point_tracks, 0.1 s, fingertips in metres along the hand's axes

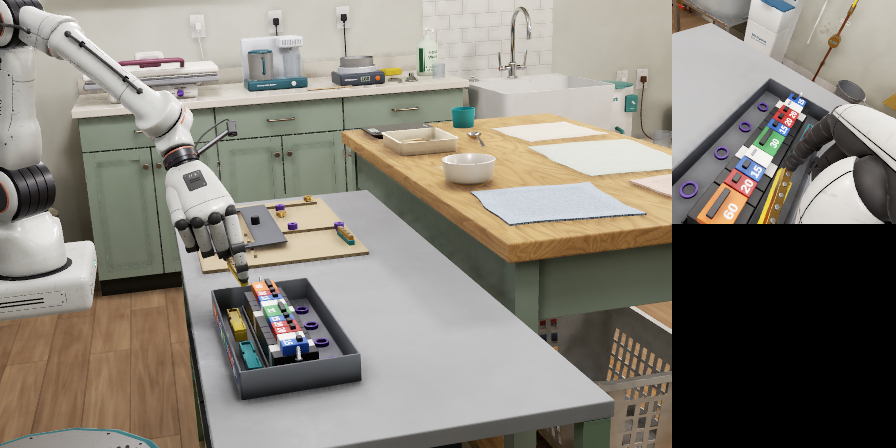R -186 68 1546, 24 89 39, 35 30 -89, 57, tips 22 15 177, 22 123 178, 9 64 89, -14 61 80, -31 59 73. Base. Camera 605, -5 -96 -27
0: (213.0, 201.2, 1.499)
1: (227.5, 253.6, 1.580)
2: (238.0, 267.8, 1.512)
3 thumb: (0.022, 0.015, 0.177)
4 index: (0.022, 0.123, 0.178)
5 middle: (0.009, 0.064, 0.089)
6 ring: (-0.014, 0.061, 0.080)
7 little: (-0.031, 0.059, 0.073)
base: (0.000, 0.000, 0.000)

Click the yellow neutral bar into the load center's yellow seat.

0: (210.2, 220.0, 1.484)
1: (228.0, 273.9, 1.557)
2: (233.4, 286.4, 1.500)
3 thumb: (0.022, 0.030, 0.176)
4 index: (0.022, 0.107, 0.178)
5 middle: (0.009, 0.063, 0.090)
7 little: (-0.030, 0.059, 0.073)
